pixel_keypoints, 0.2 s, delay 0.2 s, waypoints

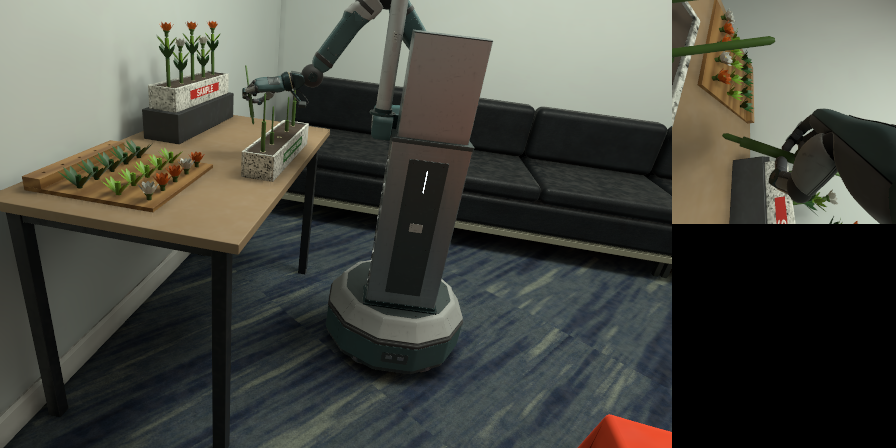R -302 -423 1594, -74 41 54, -64 -15 -76, 3, tips 18 34 106, 18 60 107, 6 44 66. Base. Camera 1281, 11 -90 -43

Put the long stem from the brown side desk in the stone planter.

R448290496422309493419308497t500502499i501498499m500500500 B500500500
